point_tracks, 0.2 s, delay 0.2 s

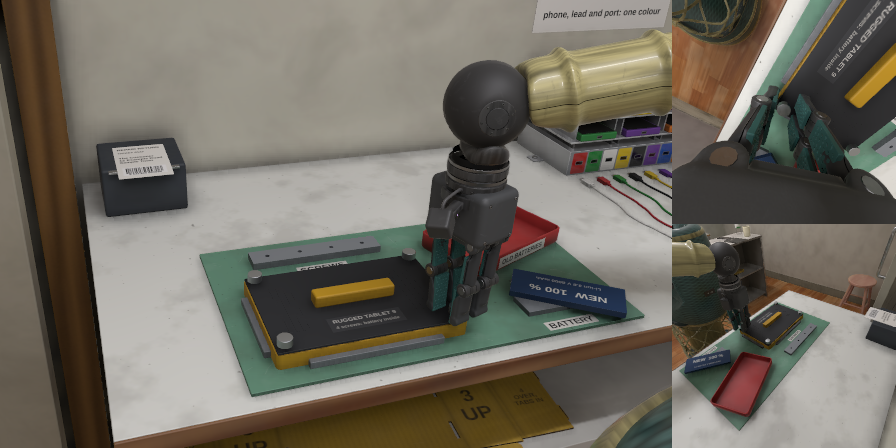R 140 84 833, -5 88 47, -60 -40 69, 24. Camera 513, 5 -88 -47
0: (471.2, 202.8, 0.777)
1: (471.1, 305.5, 0.818)
2: (443.9, 287.5, 0.849)

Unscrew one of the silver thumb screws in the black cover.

0: (471.2, 202.1, 0.777)
1: (455.8, 306.4, 0.814)
2: (458.1, 285.8, 0.852)
